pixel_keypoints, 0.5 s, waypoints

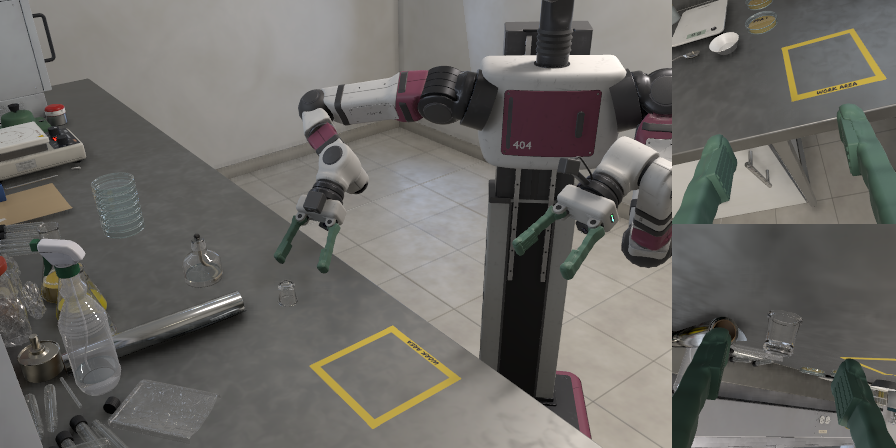R -63 65 1237, -33 88 -33, 89 17 -43, 76. L 319 48 1017, -69 70 -19, -57 -36 74, 76. Camera 1597, -6 -88 -47

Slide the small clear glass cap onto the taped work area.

R476499484439580477470591487 L755466501682528500732565500
